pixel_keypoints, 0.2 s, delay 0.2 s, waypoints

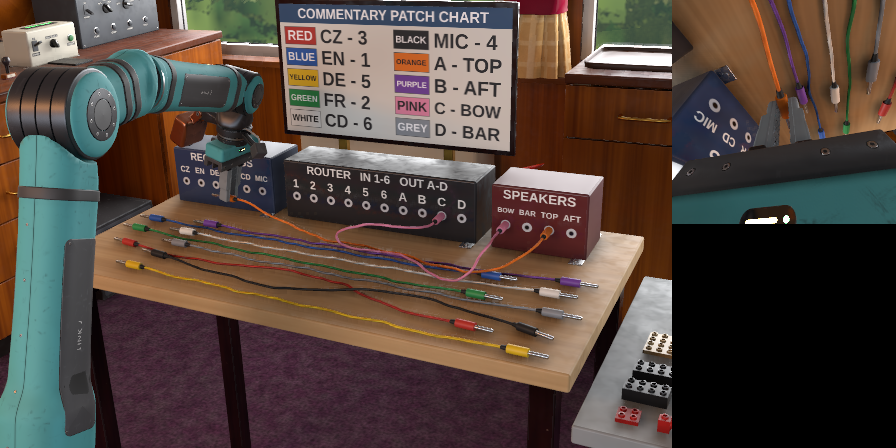R -218 -62 1774, -13 87 48, -58 33 -74, 13. Camera 648, -5 -93 -36

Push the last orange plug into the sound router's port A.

R430344457432425458423429466
